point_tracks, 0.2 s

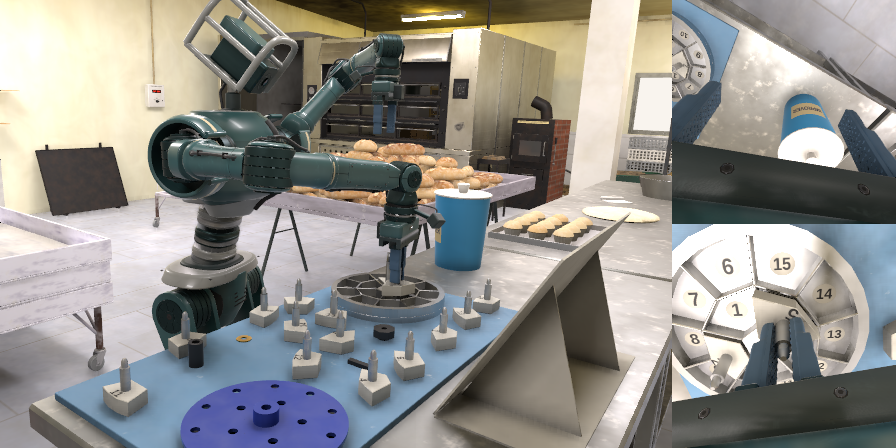R 128 109 1173, -3 98 22, -45 18 -88, 13. L 128 -251 1474, -3 98 21, 36 -18 91, 110. Base. Camera 436, 3 -98 -21
0: (399.3, 218.8, 1.146)
1: (398.7, 272.6, 1.187)
2: (393.2, 276.8, 1.158)
10: (385.7, 81.1, 1.449)
11: (390.1, 127.2, 1.533)
12: (376.1, 128.6, 1.415)
base: (0.000, 0.000, 0.000)

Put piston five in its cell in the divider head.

0: (398.6, 221.0, 1.147)
1: (397.0, 275.4, 1.183)
2: (393.6, 278.0, 1.165)
10: (385.7, 81.0, 1.449)
11: (390.1, 127.2, 1.533)
12: (376.1, 128.6, 1.415)
